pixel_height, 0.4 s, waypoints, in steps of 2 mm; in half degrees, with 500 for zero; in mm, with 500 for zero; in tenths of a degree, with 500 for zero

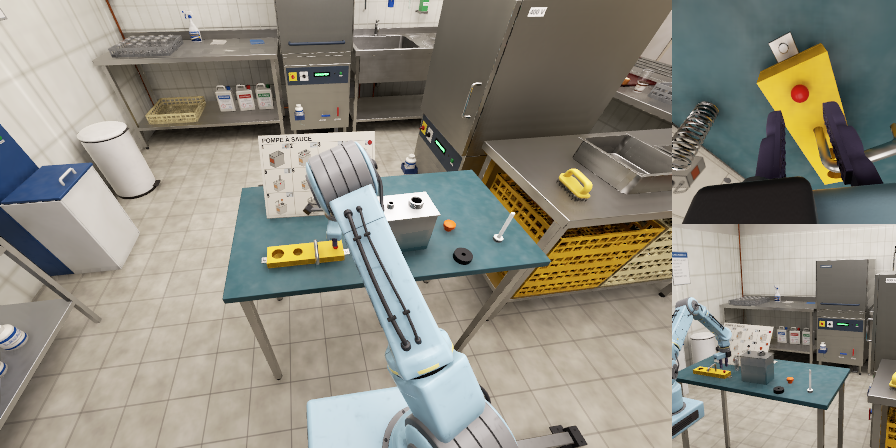R 0 654 620, -1 100 1, -9 0 -100, 31. Base. Camera 1579, 0 70 72, 100 0 0

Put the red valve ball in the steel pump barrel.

R335240449499500500500 B500500500
